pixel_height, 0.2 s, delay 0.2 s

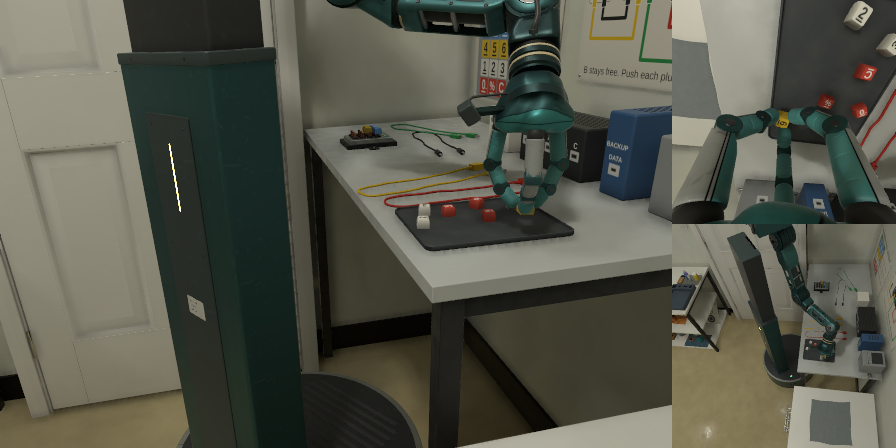R 239 216 631, 0 100 0, 21 0 98, 15, tips 0 -16 152, 13 7 152, -15 9 152. Base. Camera 269, -2 36 93, 100 4 0

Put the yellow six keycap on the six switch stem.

R509172079500520500485t500502499i497498499m504498498 B500500500
